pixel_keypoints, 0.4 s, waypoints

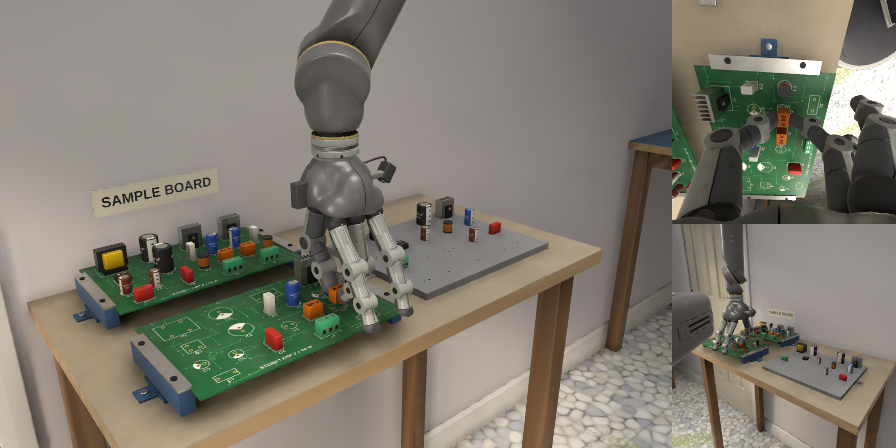R 3 80 793, 2 94 34, 62 26 -74, 11, tips 0 -19 176, 30 95 176, 0 15 178, -30 100 175. Base. Camera 404, -2 -94 -34

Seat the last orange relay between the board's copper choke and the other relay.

R497460504496584496505591506t500508496i500501500m500486494r500500500 B500500500
